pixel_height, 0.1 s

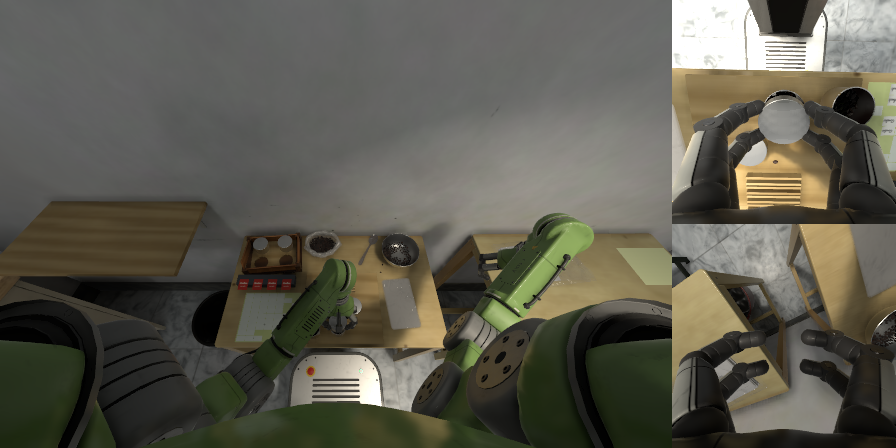R 491 666 264, 0 100 0, -90 0 43, 34, tips 18 -25 131, 18 25 131, -18 25 130, -18 -25 130. L 6 787 160, 0 97 -24, -100 0 1, 42, tips 19 29 146, 18 -29 146, -18 -29 146, -18 29 146. Base. Head 0 55. Camera 855, 0 82 57, 100 0 0

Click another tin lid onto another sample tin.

R493276189500500500501i500500500m500500500r500500500 L337323068501500500485t499479493i501532488m501531489r501468488
